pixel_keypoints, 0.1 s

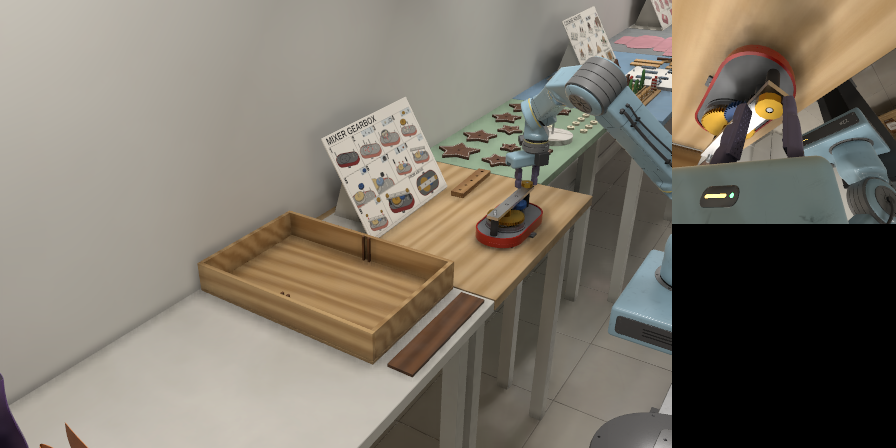R 533 -118 1827, 5 89 45, 95 -18 26, 38. Base. Camera 1702, -4 -89 -46

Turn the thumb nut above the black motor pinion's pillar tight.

R698366497685431497703425497 B500500500
